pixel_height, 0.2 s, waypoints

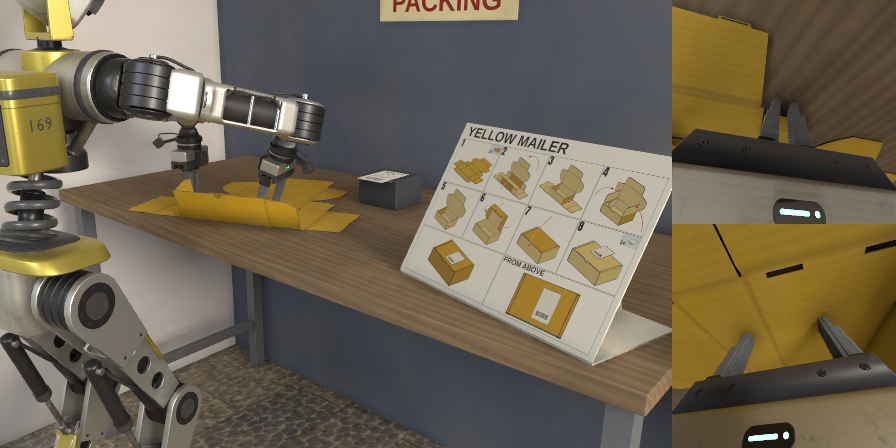R -172 421 1585, -29 95 11, -33 0 -94, 90. L -389 426 1718, -1 100 0, 35 0 94, 12. Base. Camera 438, 0 29 96, 100 1 0

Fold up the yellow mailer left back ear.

R266208002500499500501 L195193008500500499500 B500500500
